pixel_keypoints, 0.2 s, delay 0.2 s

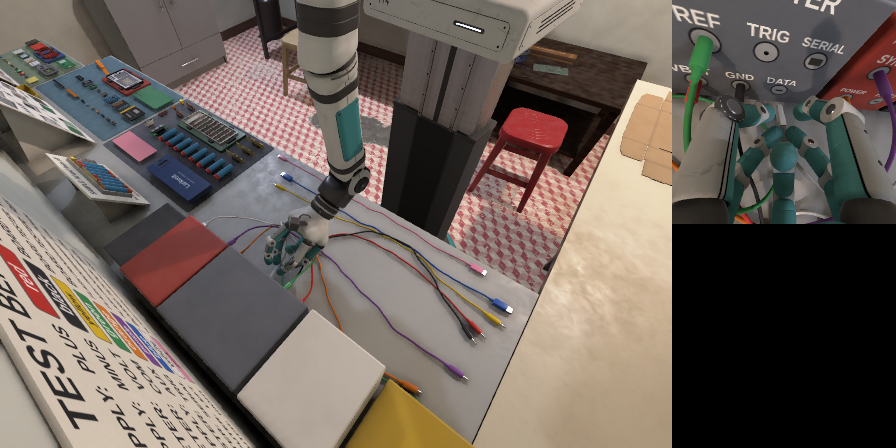R -125 88 714, -61 77 19, -22 -40 89, 23, tips 0 -29 146, 28 -9 147, 6 7 146, 12 -17 93, -8 -3 146. Base. Camera 669, -3 -60 -80

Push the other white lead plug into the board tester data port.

R483505499447564510444548493t500500500i500500500m498499498r500500500l502501498 B500500500
